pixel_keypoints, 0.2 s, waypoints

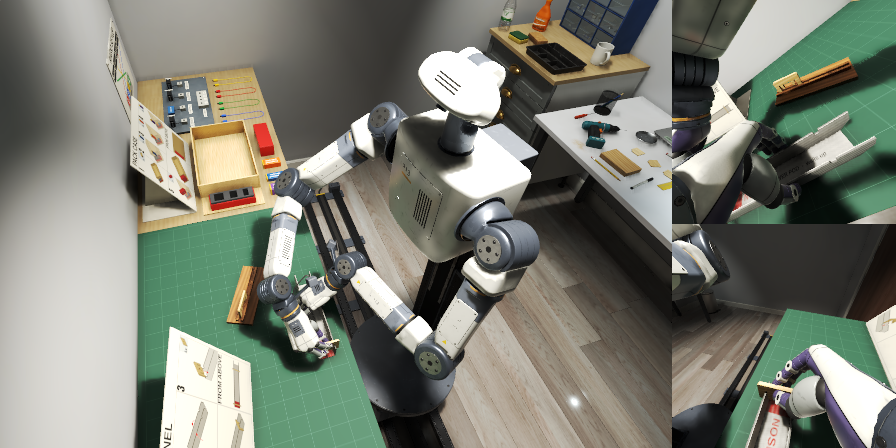R -29 337 1188, 50 50 71, 24 71 -67, 1, tips 16 38 124, 24 53 126, 7 54 125, -10 43 56, -22 42 51. L -74 249 1293, -6 63 77, 94 -24 26, 47, tips 15 -14 125, 21 -76 126, 4 -77 126, -12 -89 121, -28 -105 102. Base. Camera 1169, 3 -66 -75

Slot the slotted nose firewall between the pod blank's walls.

R464661505488677502489683507t503517493i497491496m499493497r500500500l501500500 L476589500482616498466624501t501488499i500505499m500502499r500501500l500500500 B500500500
